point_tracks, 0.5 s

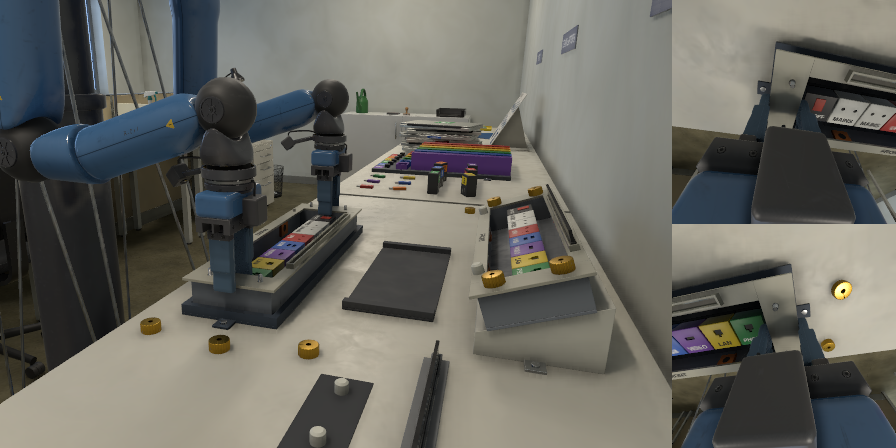R -140 71 699, -1 96 27, -29 26 -92, 40. L -15 -37 1092, -2 96 27, -29 26 -92, 40. Base. Camera 1118, 2 -96 -27
0: (228.8, 188.7, 0.666)
1: (242.5, 267.8, 0.727)
2: (221.7, 283.1, 0.672)
10: (328.5, 148.9, 1.059)
11: (323.5, 208.6, 1.064)
12: (331.9, 202.3, 1.119)
base: (0.000, 0.000, 0.000)

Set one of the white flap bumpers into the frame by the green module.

0: (228.9, 184.3, 0.665)
1: (244.8, 262.1, 0.732)
2: (218.8, 280.9, 0.663)
10: (328.5, 146.6, 1.058)
11: (322.5, 207.3, 1.056)
12: (333.0, 199.6, 1.125)
